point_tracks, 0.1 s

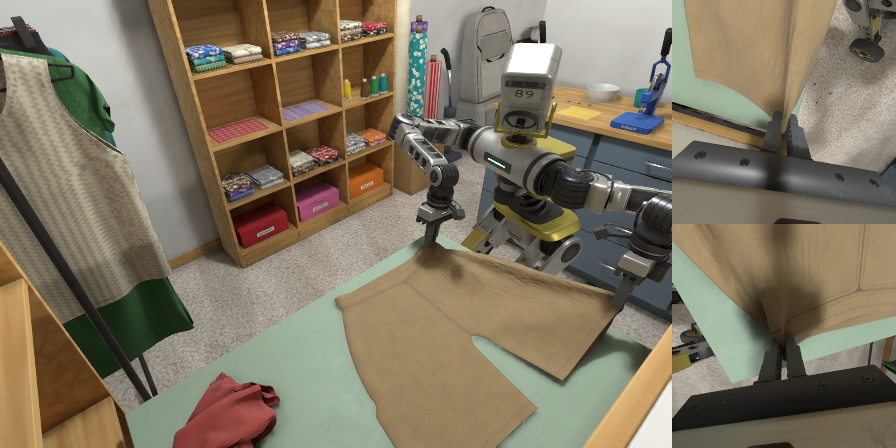R 277 52 1104, -7 87 48, -79 25 -56, 8. L 619 163 816, -7 87 48, 79 -25 56, 9. Base. Camera 1523, -7 -82 -57
0: (436.8, 204.2, 1.046)
1: (431.9, 239.4, 1.112)
2: (425.7, 242.1, 1.096)
10: (644.6, 251.7, 0.758)
11: (621.4, 295.4, 0.824)
12: (616.5, 300.2, 0.808)
base: (0.000, 0.000, 0.000)

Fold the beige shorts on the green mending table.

0: (441.4, 198.2, 1.048)
1: (434.7, 234.4, 1.110)
2: (429.2, 236.5, 1.095)
10: (651.3, 240.5, 0.750)
11: (626.0, 286.9, 0.812)
12: (622.0, 290.5, 0.797)
